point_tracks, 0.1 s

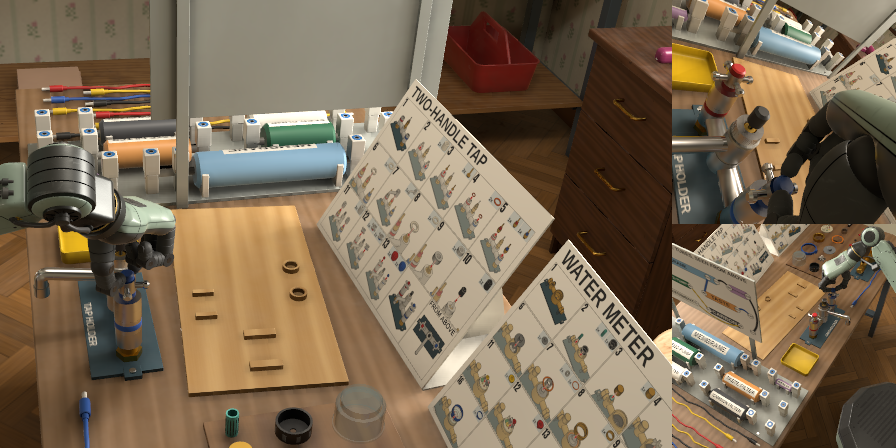R -271 73 1290, -7 81 59, 47 -50 73, 7, tips 23 36 129, 24 71 130, 8 53 80, -14 50 71. Base. Camera 929, 9 -83 -55
0: (124.1, 204.3, 1.220)
1: (123.2, 284.2, 1.280)
2: (136.0, 273.3, 1.300)
3: (0.023, 0.036, 0.129)
4: (0.024, 0.071, 0.130)
5: (0.008, 0.053, 0.080)
6: (-0.014, 0.050, 0.071)
base: (0.000, 0.000, 0.000)

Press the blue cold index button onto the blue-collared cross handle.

0: (124.2, 204.7, 1.220)
1: (122.9, 284.9, 1.280)
2: (136.6, 273.1, 1.301)
3: (0.023, 0.034, 0.129)
4: (0.024, 0.072, 0.130)
